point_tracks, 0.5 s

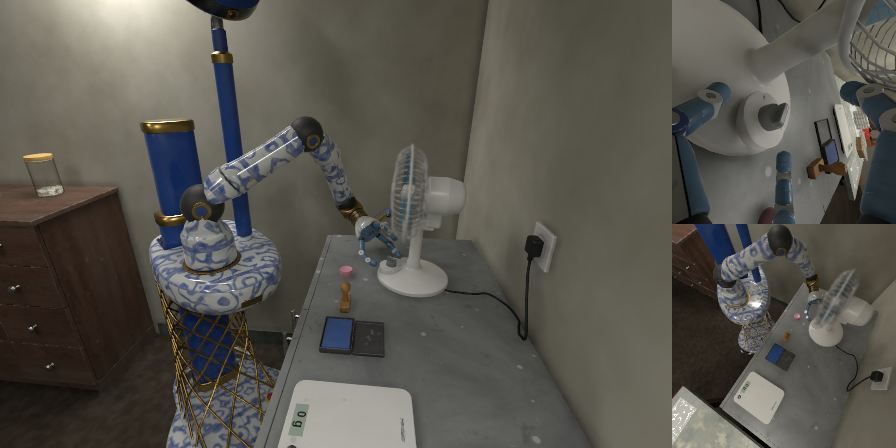R 158 87 1026, 49 64 -59, -65 -18 -74, 104, tips 0 -63 146, 56 33 146, -45 26 147. Camera 1350, -1 -92 -38
0: (365.3, 226.1, 1.097)
1: (397.0, 253.8, 1.072)
2: (375.2, 248.8, 0.981)
3: (0.000, -0.063, 0.146)
4: (0.056, 0.033, 0.146)
5: (-0.045, 0.026, 0.147)

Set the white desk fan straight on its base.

0: (354.5, 201.2, 1.124)
1: (380.8, 230.4, 1.106)
2: (363.7, 226.0, 1.025)
3: (0.000, -0.054, 0.147)
4: (0.045, 0.026, 0.146)
5: (-0.041, 0.024, 0.147)
